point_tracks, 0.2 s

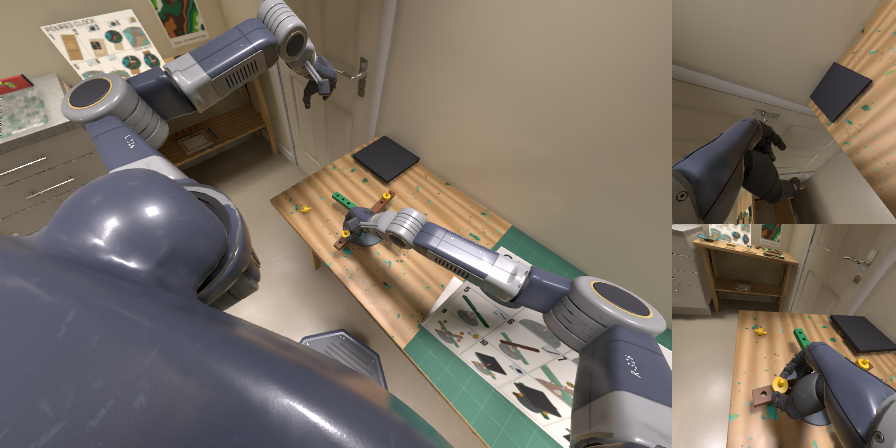R 33 29 673, -38 55 74, -18 -83 53, 9, tips 15 31 124, 15 65 125, 7 45 63, -10 43 56, -22 42 51. L -53 -347 627, -26 21 94, -76 55 -34, 30, tips 15 -16 124, 15 -77 125, 6 -44 74, -10 -40 66, -21 -39 60. Base. Head 34 57. Camera 677, 0 -54 -84
0: (365.3, 208.5, 0.584)
1: (347.0, 236.8, 0.665)
2: (345.0, 228.4, 0.681)
3: (0.015, 0.031, 0.124)
4: (0.015, 0.065, 0.125)
5: (0.007, 0.045, 0.063)
6: (-0.010, 0.043, 0.056)
7: (-0.022, 0.042, 0.051)
10: (325.7, 60.8, 0.514)
11: (308.9, 102.4, 0.619)
12: (322.9, 95.9, 0.635)
13: (0.015, -0.016, 0.124)
14: (0.015, -0.077, 0.125)
15: (0.006, -0.044, 0.074)
16: (-0.010, -0.040, 0.066)
17: (-0.021, -0.039, 0.060)
base: (0.000, 0.000, 0.000)
head: (0.596, 1.000)

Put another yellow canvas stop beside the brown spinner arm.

0: (365.1, 210.4, 0.590)
1: (346.7, 236.9, 0.673)
2: (345.3, 231.2, 0.684)
3: (0.017, 0.049, 0.118)
4: (0.018, 0.047, 0.119)
7: (-0.021, 0.042, 0.051)
10: (325.8, 60.9, 0.514)
11: (309.0, 102.4, 0.619)
12: (323.0, 95.9, 0.635)
13: (0.016, -0.016, 0.124)
15: (0.006, -0.044, 0.073)
